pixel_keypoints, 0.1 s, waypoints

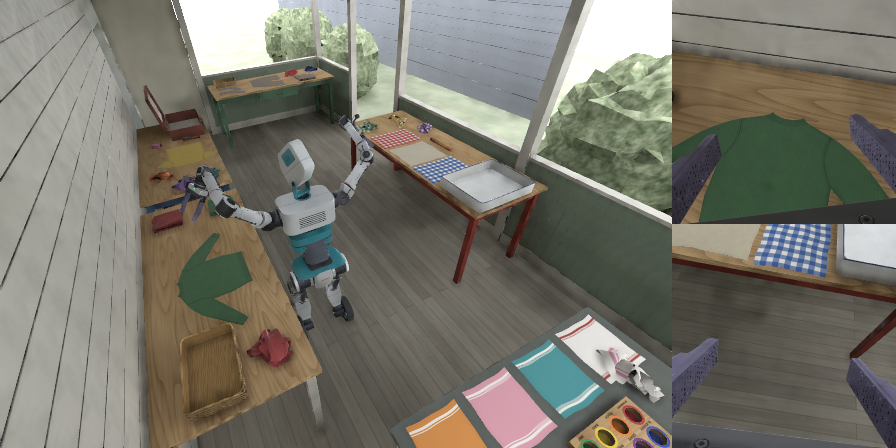R 220 -589 2333, 63 35 69, 47 54 -70, 128. L -823 -51 1808, -41 91 10, -74 -39 54, 128. Base. Camera 1506, -5 -77 -64

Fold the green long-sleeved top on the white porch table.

R520363499524371499535382499 L360455499346477499359492499 B505500500
